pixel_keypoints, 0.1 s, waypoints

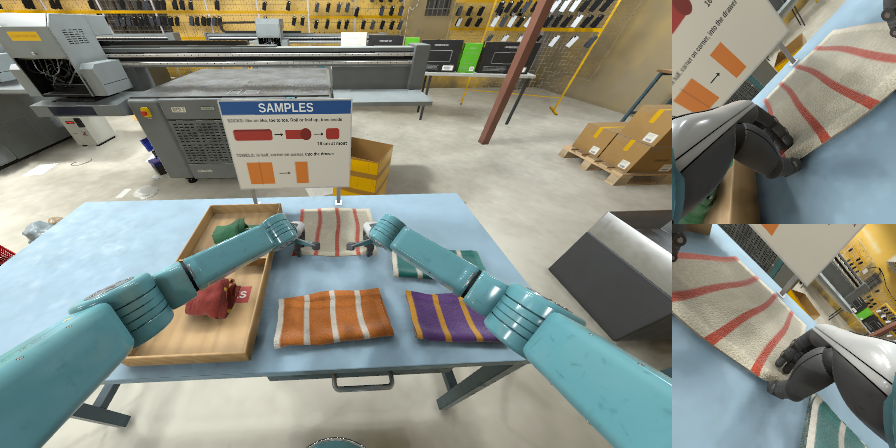R 104 78 730, -1 69 73, 0 -73 69, 23, tips 15 26 125, 21 65 126, 4 64 125. L -117 78 730, 0 69 72, 0 72 -69, 24, tips 15 -24 125, 21 -63 126, 4 -64 125. Base. Head 0 42. Camera 1383, 0 -74 -67

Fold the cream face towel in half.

R535497507531539516530527502t500508500i500492500m500493500 L458497506463538516464528501t500492500i500509500m500507500 B500500500 E505495
